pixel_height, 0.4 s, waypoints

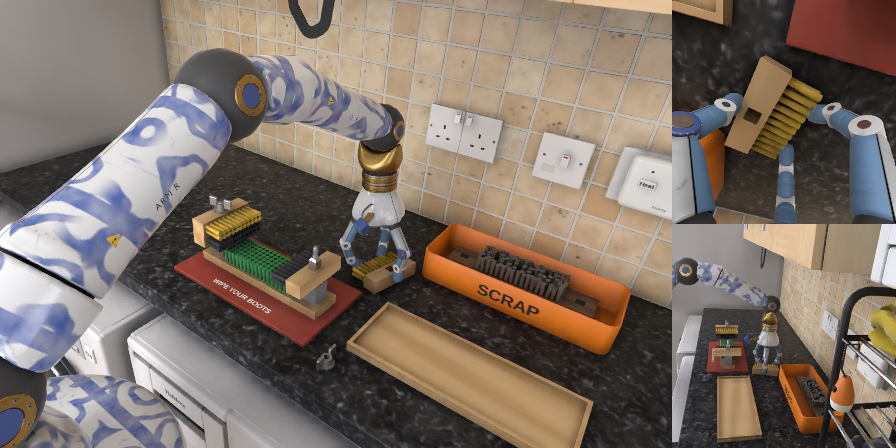R 105 505 712, 7 99 -8, -61 10 78, 66, tips 0 -53 147, 27 19 146, -29 20 146. Base. Camera 526, 3 51 86, 100 -6 0

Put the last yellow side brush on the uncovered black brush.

R377238073501500501485t500512499i498489498m503488498 B500500500
